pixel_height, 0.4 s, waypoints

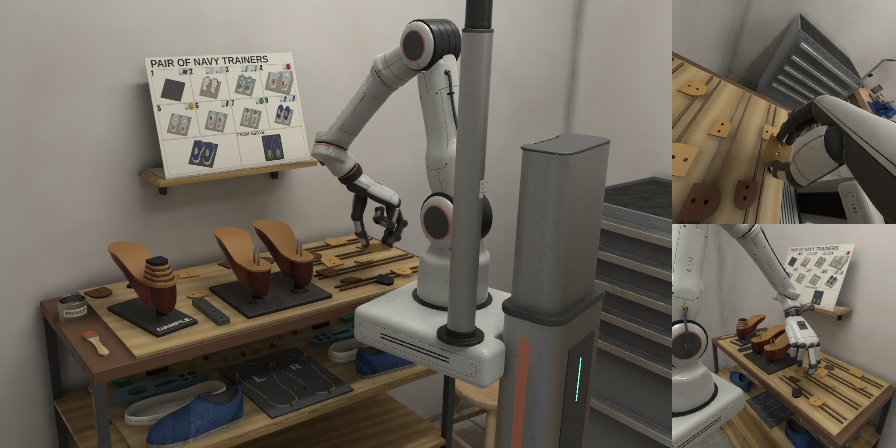R 106 595 1833, -1 100 -1, 94 1 33, 41, tips 21 40 176, 33 100 178, 9 104 178, -14 60 79, -31 60 72. Base. Camera 717, 0 29 96, 100 0 0

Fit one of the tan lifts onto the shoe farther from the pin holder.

R358233148500447500485t501510497i500497500m500494498r500500500l501500500
